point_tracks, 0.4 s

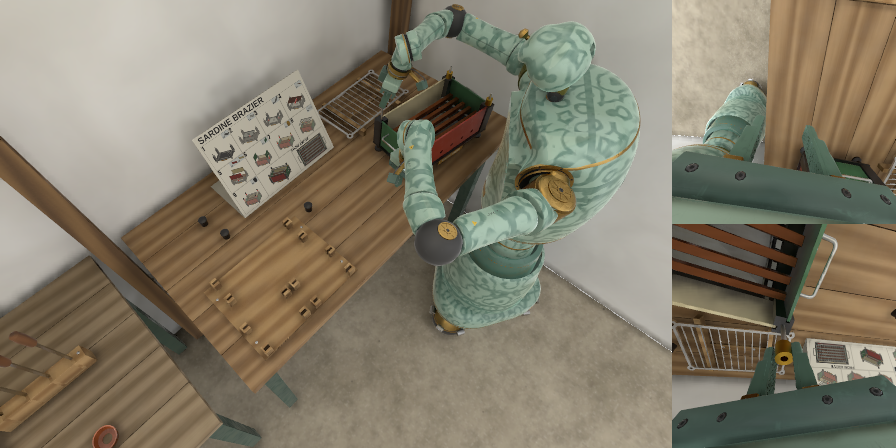R 155 -392 1277, -21 43 88, -37 80 -48, 21. L 197 -98 1127, 3 52 85, -62 -66 43, 51. Base. Camera 1912, -4 -52 -85
0: (396.4, 71.4, 1.171)
1: (385.5, 95.9, 1.286)
2: (381.5, 104.2, 1.267)
10: (410.4, 160.2, 1.025)
11: (396.5, 180.5, 1.142)
12: (413.8, 196.1, 1.112)
base: (0.000, 0.000, 0.000)

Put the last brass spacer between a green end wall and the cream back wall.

0: (395.1, 72.6, 1.176)
1: (383.4, 99.1, 1.287)
2: (381.5, 103.1, 1.277)
10: (410.4, 160.1, 1.025)
11: (396.5, 180.4, 1.142)
12: (413.8, 196.0, 1.112)
